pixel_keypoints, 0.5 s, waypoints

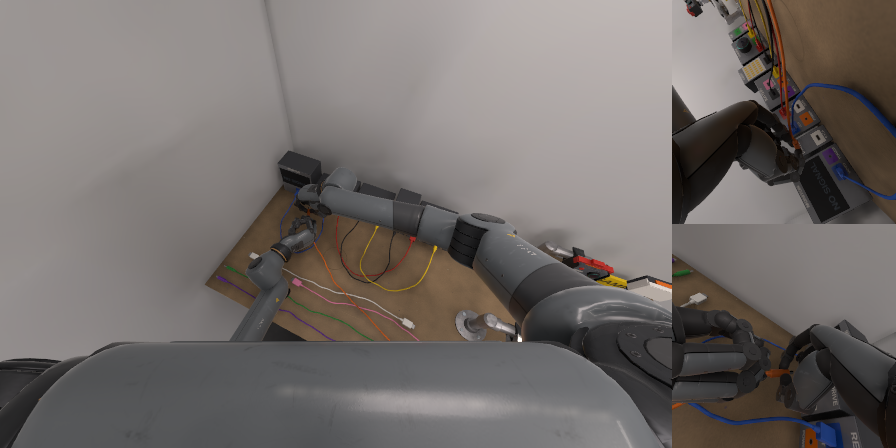R -97 -45 795, -7 52 85, -86 -46 22, 0, tips 16 35 107, 25 54 109, 6 45 64, -14 43 57. L -110 -12 751, -9 -75 66, -100 7 -6, 15, tips 20 -26 124, 25 -68 125, 6 -49 119, -12 -33 68. Base. Head 0 58. Camera 1547, 0 -53 -85

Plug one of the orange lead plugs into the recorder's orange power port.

R471447500t503510495i499489493m500500500r500500500 L466537500460494500474493500t500500500i500500500m500500500r500500500 B500500500
